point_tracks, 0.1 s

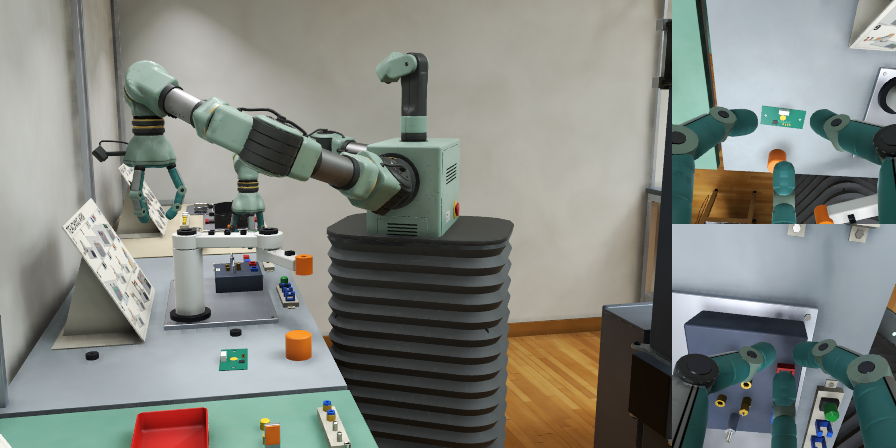R -248 55 2043, 0 98 18, 97 4 -22, 16, tips 0 -16 147, 14 8 147, -14 8 146. L -350 -21 1366, 0 98 18, -70 -13 70, 45, tips 0 30 147, 26 -15 146, -26 -15 146. Base. Camera 522, -1 -98 -18
0: (247.4, 200.7, 2.021)
1: (242.2, 241.9, 2.047)
2: (254.1, 242.6, 2.039)
3: (0.000, -0.016, 0.147)
4: (0.014, 0.008, 0.147)
5: (-0.014, 0.008, 0.146)
10: (148.6, 148.9, 1.344)
11: (143.1, 210.0, 1.389)
12: (160.9, 213.9, 1.343)
13: (0.000, 0.030, 0.147)
14: (0.026, -0.015, 0.146)
15: (-0.026, -0.015, 0.146)
base: (0.000, 0.000, 0.000)

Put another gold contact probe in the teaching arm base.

0: (255.8, 203.6, 2.105)
1: (251.1, 243.2, 2.131)
2: (262.6, 243.9, 2.121)
3: (0.000, -0.015, 0.146)
10: (148.4, 149.2, 1.344)
11: (142.9, 210.2, 1.388)
12: (160.8, 214.2, 1.343)
13: (0.000, 0.031, 0.147)
14: (0.027, -0.015, 0.146)
15: (-0.027, -0.015, 0.146)
